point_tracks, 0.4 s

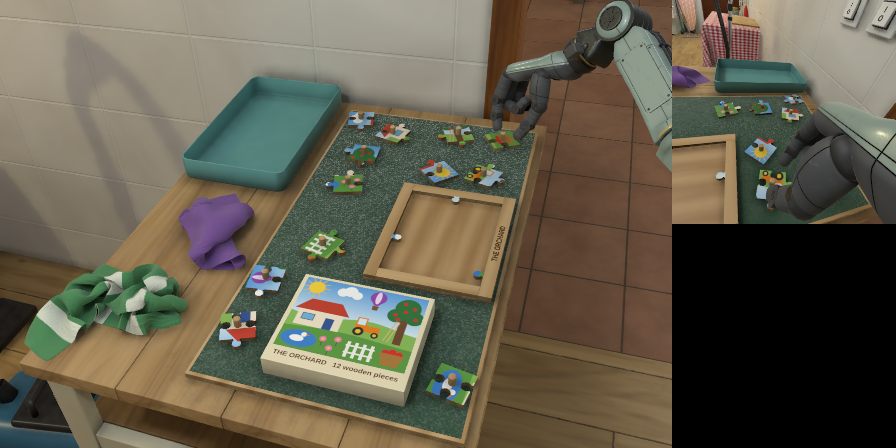R 324 -182 1334, -27 88 38, -61 -46 64, 16, tips 19 31 149, 20 81 150, 8 53 90, -13 48 80. Camera 1674, -6 -78 -62
0: (532.5, 63.5, 1.288)
1: (515.9, 129.4, 1.323)
2: (501.0, 122.1, 1.346)
3: (0.019, 0.031, 0.149)
4: (0.020, 0.081, 0.150)
5: (0.008, 0.053, 0.090)
6: (-0.013, 0.048, 0.080)

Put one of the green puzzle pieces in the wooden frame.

0: (536.1, 61.7, 1.293)
1: (518.8, 127.2, 1.328)
2: (504.4, 119.9, 1.351)
4: (0.021, 0.080, 0.150)
5: (0.008, 0.053, 0.089)
